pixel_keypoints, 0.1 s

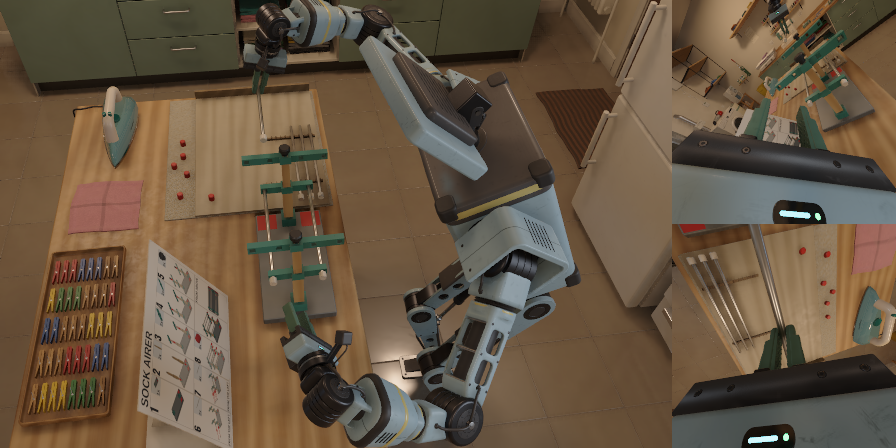R -216 -375 1729, -27 66 70, -95 -7 -30, 9. L -80 180 1247, -32 -63 71, 55 48 68, 38. Base. Camera 1384, 2 -65 -76

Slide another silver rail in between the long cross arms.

R433252470425308469418306470 L473710475464646477446629477 B500500500
